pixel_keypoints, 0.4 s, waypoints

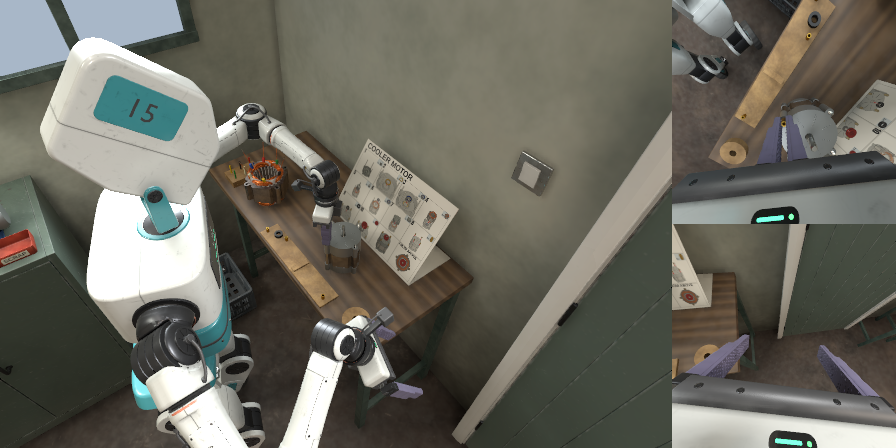R 144 304 904, 58 40 71, 32 69 -64, 128. L -28 46 1265, 0 68 73, 20 -72 67, 9. Camera 1891, 0 -68 -73

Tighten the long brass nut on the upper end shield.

R536691500 L489480500493514503487528496
